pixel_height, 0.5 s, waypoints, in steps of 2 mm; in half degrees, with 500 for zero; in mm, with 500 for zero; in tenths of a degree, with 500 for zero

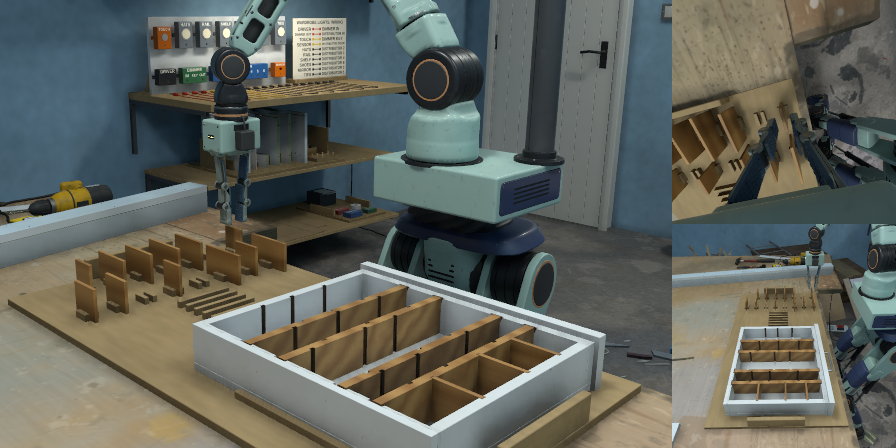R -196 391 1510, 0 100 0, 71 0 70, 24. Base. Camera 1268, 0 26 96, 100 -1 0

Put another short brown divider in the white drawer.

R233232418500500499500 B500500500
